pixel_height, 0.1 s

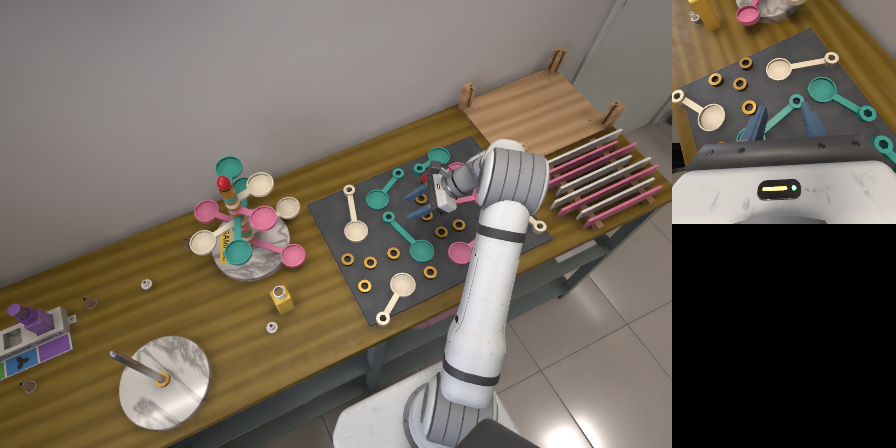R 149 1071 643, -70 71 -2, -3 0 100, 48. Base. Camera 1193, -4 87 48, 100 5 0

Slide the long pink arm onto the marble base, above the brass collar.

R427198106500504500500 B500500500
